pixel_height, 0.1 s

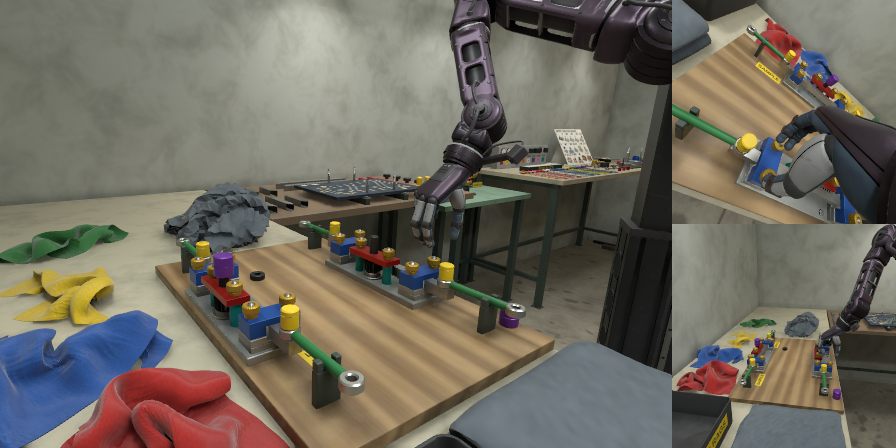R 176 186 659, 8 100 4, -89 9 -44, 40, tips 13 13 104, 20 66 106, 6 65 105, -8 34 56, -18 33 50. Base. Camera 319, 1 25 97, 100 -3 0

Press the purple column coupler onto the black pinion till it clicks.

R456241130498453503500t500500500i500500500m500500500r500500500l500500500 B500500500
